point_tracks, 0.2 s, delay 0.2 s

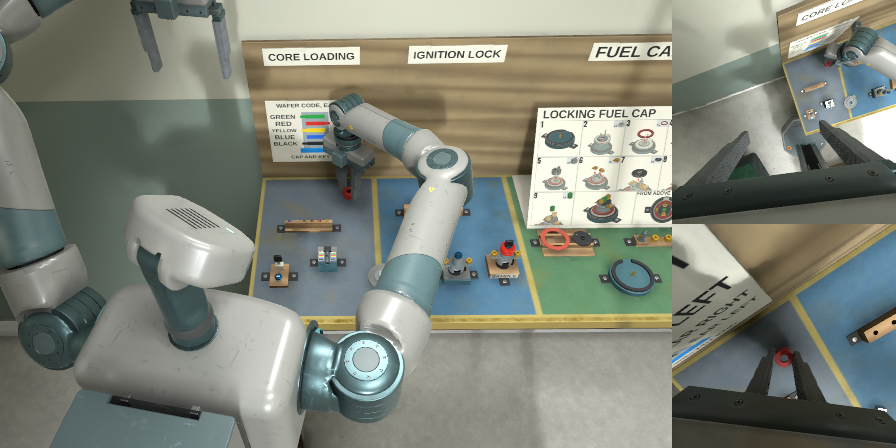R 34 -86 1532, 2 66 75, 75 48 -45, 31. L -274 -297 1105, 2 66 75, 98 13 -14, 128. Base. Camera 1133, -2 -66 -75
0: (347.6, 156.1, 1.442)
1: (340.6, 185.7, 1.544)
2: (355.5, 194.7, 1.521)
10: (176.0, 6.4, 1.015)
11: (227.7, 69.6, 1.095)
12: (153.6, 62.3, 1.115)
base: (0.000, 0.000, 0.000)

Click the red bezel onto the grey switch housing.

0: (369.6, 153.9, 1.371)
1: (366.0, 187.5, 1.466)
2: (371.2, 191.9, 1.456)
10: (176.1, 6.5, 1.014)
11: (227.8, 69.6, 1.094)
12: (153.7, 62.3, 1.115)
